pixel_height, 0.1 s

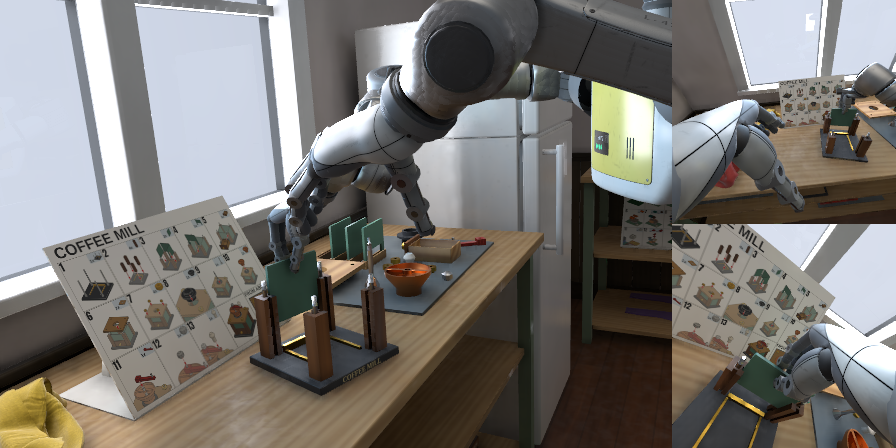R -106 306 1031, -4 100 5, -70 -7 71, 0, tips 17 42 134, 26 58 135, 7 58 135, -11 47 60. L 22 131 602, 8 86 51, 94 10 -32, 104, tips 9 10 133, 25 -112 135, 6 -113 135, -11 -113 131. Base. Camera 473, -2 23 97, 100 8 0

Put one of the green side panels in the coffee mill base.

R292282133500500500499t500525489i497487494m499488493r500500500 L367213342 B500500500
